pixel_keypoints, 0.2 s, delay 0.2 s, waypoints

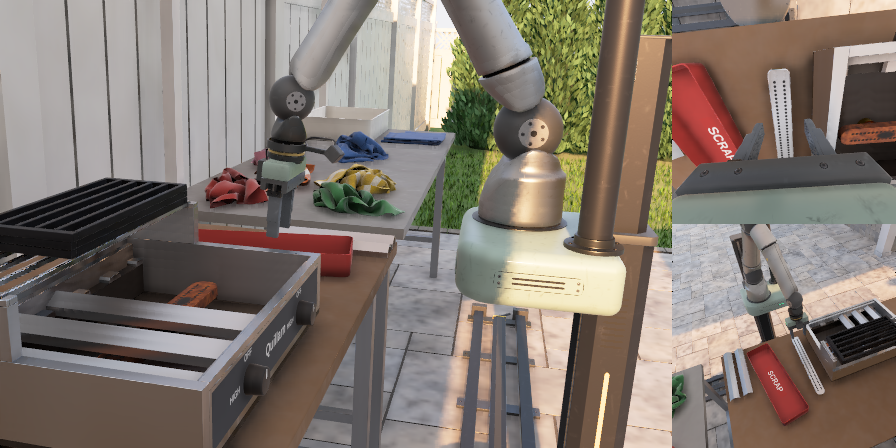R -101 3 1238, -12 95 28, -23 24 -94, 58. Camera 441, 3 -97 -26

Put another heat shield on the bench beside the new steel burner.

R431403419432502423416520418
